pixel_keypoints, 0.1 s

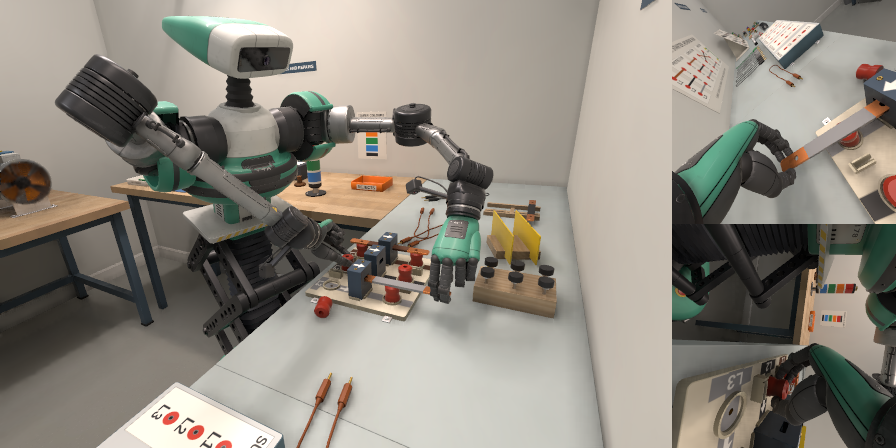R 22 83 838, 77 51 39, -24 -33 91, 24, tips 15 27 124, 24 65 125, 6 66 125, -10 43 56, -22 41 51. L 198 123 653, 7 93 35, 48 -34 81, 16, tips 15 -32 124, 24 -62 125, 6 -62 125, -10 -43 56, -22 -41 51. Base. Camera 1216, -6 -93 -36

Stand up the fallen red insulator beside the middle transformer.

R468513500511558496506544503t500499500i500501500m500501500r500500500l501499501 L609508500608594491605603509t501490497i499505498m500505498r500500500l500500500 B500500500
